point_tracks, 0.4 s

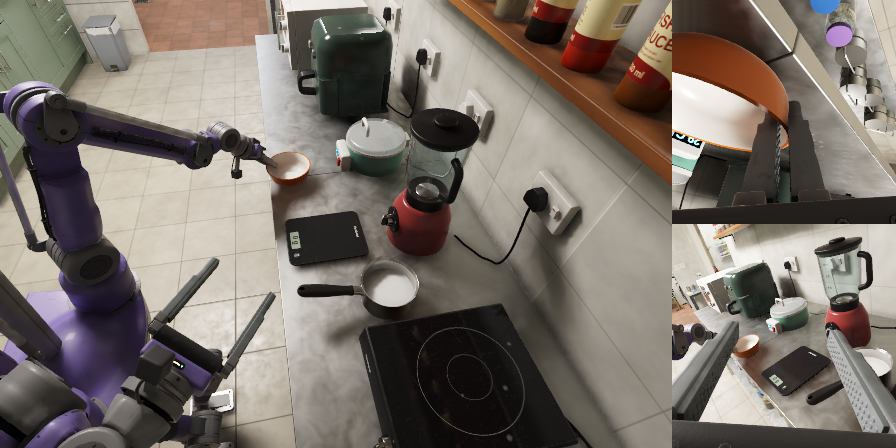R -133 83 495, 38 -64 67, 85 53 2, 80. L -211 -196 1191, 40 18 90, -90 -8 42, 6. Camera 1658, 1 -67 -74
0: (179.7, 361.5, 0.414)
1: (207.3, 264.5, 0.494)
2: (269.2, 302.6, 0.495)
10: (249.1, 150.9, 1.083)
11: (268.2, 163.7, 1.196)
12: (274.8, 163.9, 1.185)

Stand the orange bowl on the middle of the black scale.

0: (181.2, 361.0, 0.415)
1: (207.8, 264.6, 0.496)
2: (269.9, 301.9, 0.497)
10: (249.0, 150.0, 1.080)
11: (268.8, 163.0, 1.192)
12: (273.9, 163.1, 1.184)
